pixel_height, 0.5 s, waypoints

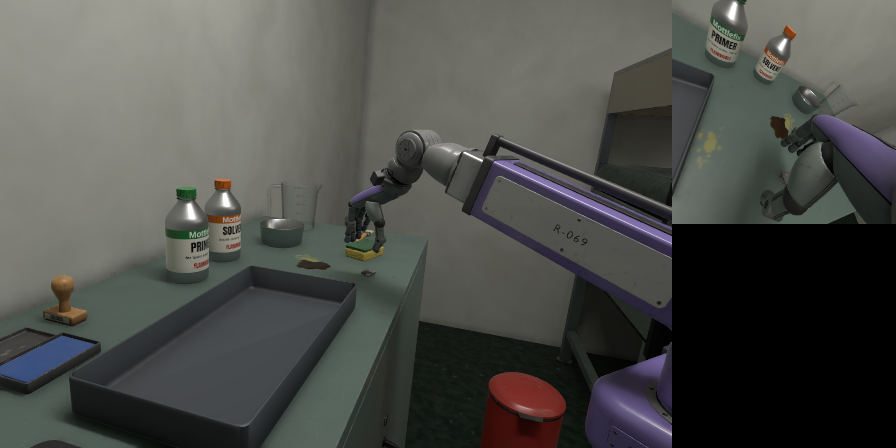R 69 237 865, 0 100 -1, -64 0 76, 66, tips 15 7 122, 21 87 123, 4 88 123, -12 89 119, -28 89 104. Camera 338, 1 23 97, 100 -6 0

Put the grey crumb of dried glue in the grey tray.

R373245075501504500501t500500500i500500500m500500500r500500500l500500500
